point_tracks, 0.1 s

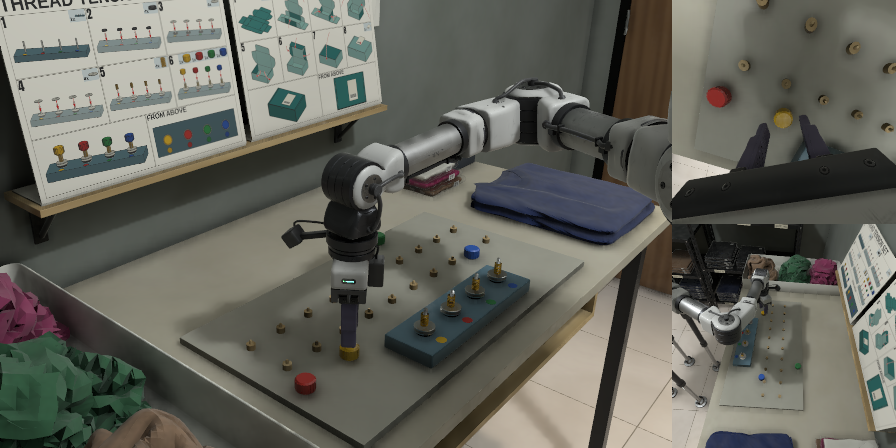R 19 150 991, -1 92 40, 8 -40 91, 42. Base. Camera 597, 0 -92 -40
0: (350.5, 252.3, 0.943)
1: (347.2, 339.9, 0.963)
2: (350.0, 316.4, 1.020)
base: (0.000, 0.000, 0.000)

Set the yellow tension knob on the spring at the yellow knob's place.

0: (350.7, 253.7, 0.944)
1: (347.3, 341.3, 0.964)
2: (350.1, 317.7, 1.021)
